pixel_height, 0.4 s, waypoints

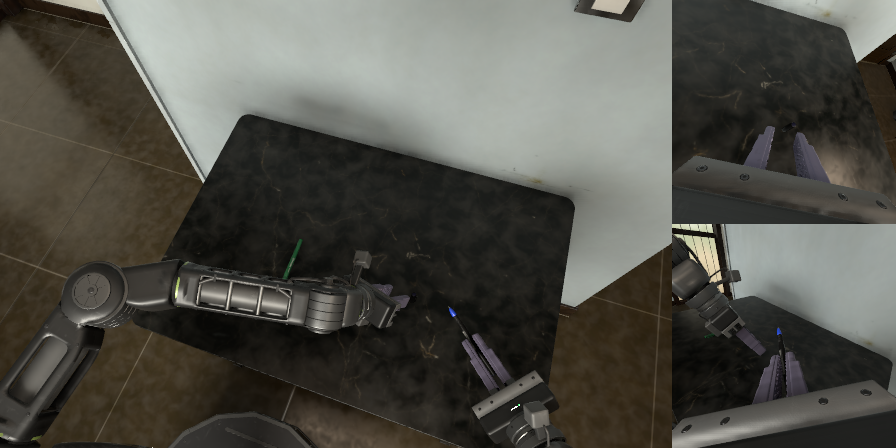R 200 808 160, -30 42 85, 84 -30 45, 9. L 80 923 284, 50 81 31, 75 -23 -62, 31. Camera 1010, -4 90 44, 100 4 0

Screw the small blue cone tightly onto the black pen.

R489357218494509502491 L402302076524501510506
